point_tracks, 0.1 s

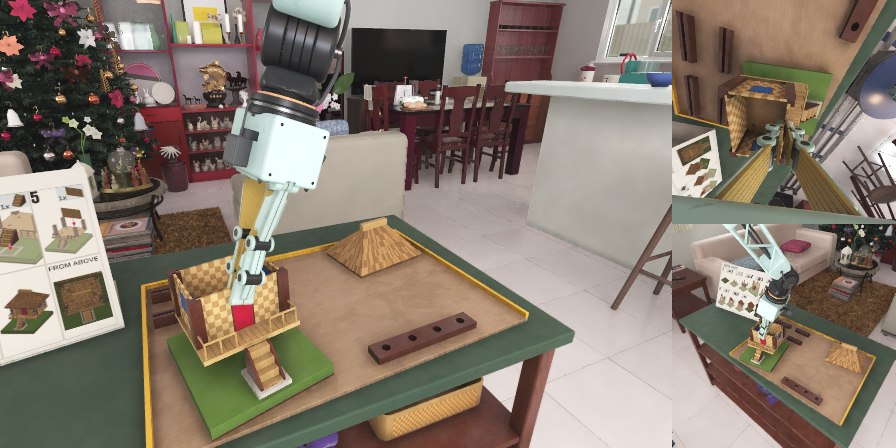R -134 90 539, -27 95 18, 59 31 -74, 3. Base. Camera 435, -1 -92 -39
0: (259.9, 205.7, 0.517)
1: (237.2, 283.2, 0.547)
2: (243.8, 290.1, 0.530)
base: (0.000, 0.000, 0.000)

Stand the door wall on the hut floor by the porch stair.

0: (260.0, 206.4, 0.517)
1: (235.5, 281.8, 0.552)
2: (245.8, 292.8, 0.526)
